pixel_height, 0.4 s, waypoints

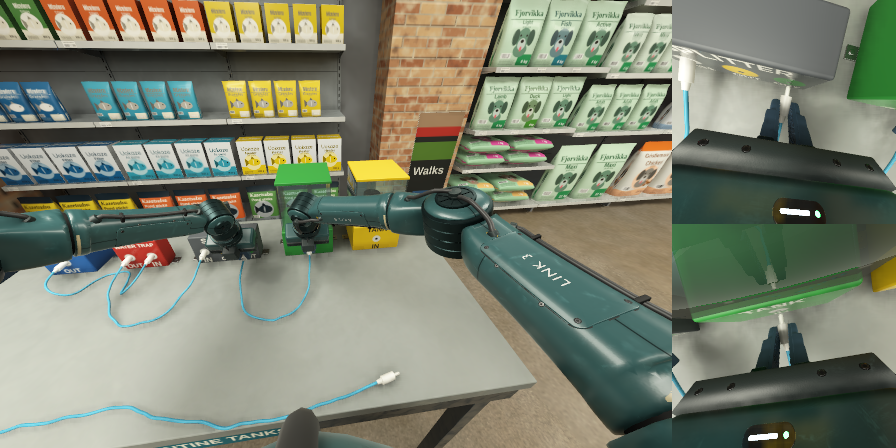R -81 444 516, -6 91 41, 99 0 13, 13. L -269 444 488, -6 90 43, 99 1 12, 13. Base. Camera 497, 0 56 83, 100 0 0

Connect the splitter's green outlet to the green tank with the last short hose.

R308244053501500500487 L244251053499500499487 B500500500
